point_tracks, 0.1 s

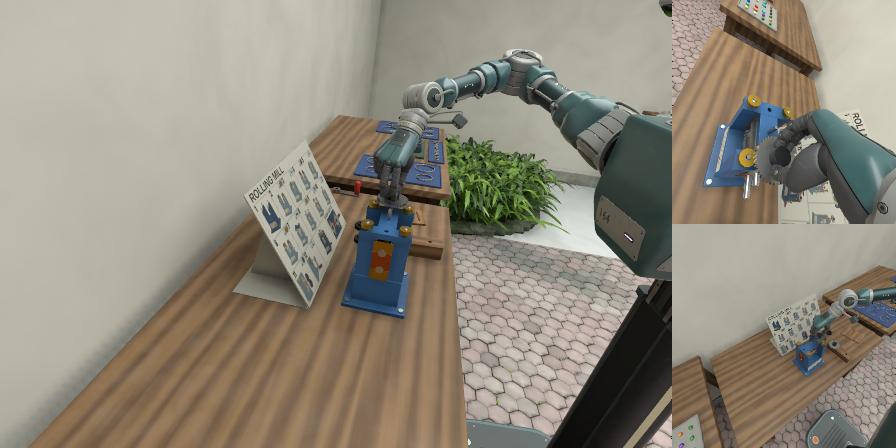R 135 -73 867, -7 87 49, -59 36 -73, 21, tips 14 28 124, 25 64 126, 6 65 126, -10 43 56, -22 42 51. Base. Camera 1362, 8 -87 -49
0: (401.5, 140.9, 0.809)
1: (397.3, 188.7, 0.882)
2: (388.9, 194.0, 0.853)
3: (0.014, 0.028, 0.124)
4: (0.025, 0.064, 0.126)
5: (0.006, 0.065, 0.126)
6: (-0.010, 0.043, 0.056)
7: (-0.022, 0.042, 0.051)
base: (0.000, 0.000, 0.000)

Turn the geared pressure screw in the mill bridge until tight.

0: (401.6, 140.7, 0.809)
1: (395.9, 189.5, 0.877)
2: (390.5, 192.9, 0.858)
3: (0.018, 0.052, 0.116)
4: (0.022, 0.051, 0.121)
5: (0.006, 0.053, 0.120)
7: (-0.021, 0.041, 0.052)
